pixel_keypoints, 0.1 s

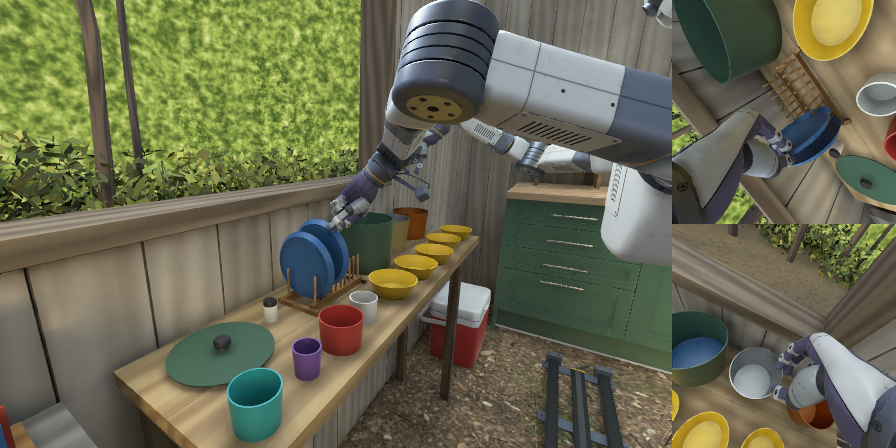R 263 -187 1099, -14 99 2, -83 -13 55, 20, tips 15 29 125, 24 65 126, 6 64 125, -10 40 67, -21 39 60. L -8 7 713, -77 60 -23, 1 -35 -94, 0, tips 15 -39 125, 23 -50 125, 7 -54 126, -10 -40 63, -21 -39 56. Base. Camera 362, 0 -97 -24

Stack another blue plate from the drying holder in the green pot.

R579367500579418502571418497t500500500i500500500m500500500r500501500l500500500 L536427494496472492496476492t502484495i498505498m499509496r500500499l500500499 B500500500
